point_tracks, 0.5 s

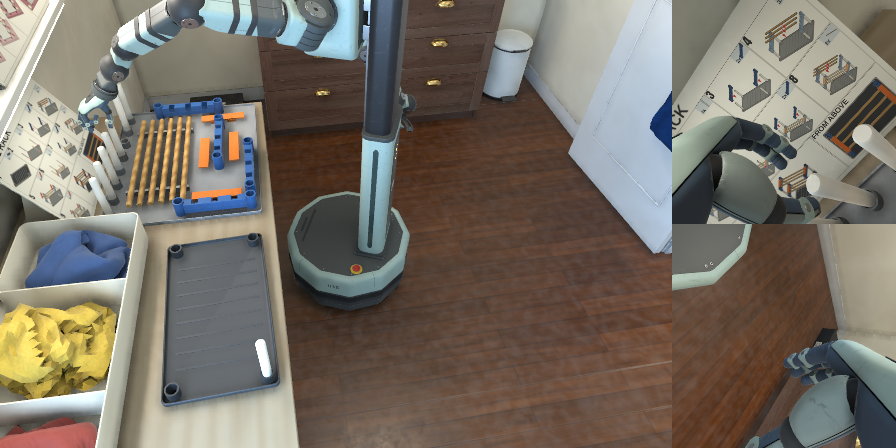R 233 -405 2125, 28 22 93, -96 8 27, 81, tips 13 -10 103, 18 89 104, 3 90 105, -11 90 102. L -664 -277 1410, 1 68 74, 99 -13 11, 38, tips 12 -14 105, 20 -64 106, 5 -64 106, -9 -34 56. Base. Camera 1854, 0 -67 -74
0: (384.6, 115.7, 2.013)
1: (401.7, 126.0, 2.111)
2: (378.3, 129.2, 2.138)
3: (0.013, -0.010, 0.103)
4: (0.018, 0.089, 0.104)
5: (0.003, 0.090, 0.105)
6: (-0.011, 0.090, 0.102)
10: (83.3, 87.3, 1.321)
11: (110.1, 123.5, 1.413)
12: (88.8, 125.7, 1.407)
13: (0.012, -0.014, 0.105)
14: (0.020, -0.064, 0.106)
15: (0.005, -0.064, 0.106)
16: (-0.009, -0.034, 0.056)
base: (0.000, 0.000, 0.000)

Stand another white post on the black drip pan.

0: (384.5, 115.7, 2.013)
1: (401.6, 126.0, 2.112)
2: (378.2, 129.1, 2.139)
10: (87.9, 98.3, 1.347)
11: (110.4, 133.5, 1.437)
12: (96.5, 135.0, 1.433)
13: (0.012, -0.023, 0.105)
14: (0.020, -0.053, 0.106)
15: (0.005, -0.054, 0.106)
16: (-0.009, -0.034, 0.055)
